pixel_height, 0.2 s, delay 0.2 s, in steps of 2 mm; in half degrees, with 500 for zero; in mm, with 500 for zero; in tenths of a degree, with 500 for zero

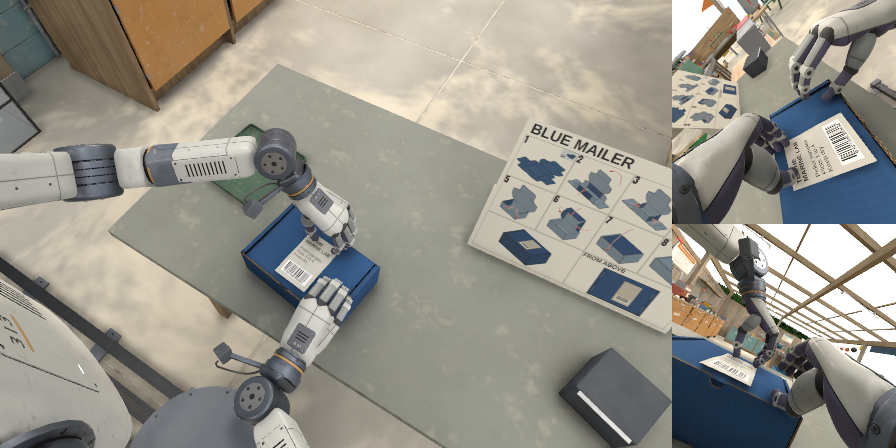R -27 770 310, 34 60 73, 39 -79 47, 30, tips 15 26 123, 21 71 125, 3 71 125, -13 72 122, -27 73 110. L -27 780 428, 0 100 0, -85 0 52, 34, tips 15 -22 124, 21 -71 125, 4 -71 125, -12 -72 121, -27 -74 109. Base. Camera 1656, -1 86 52, 100 1 0

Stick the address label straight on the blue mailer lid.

R324294440500500500508t500491502i500500500m500500500r500500500l500500500 L323241434501500502498t500500500i499505500m500500500l500500500 B500500500
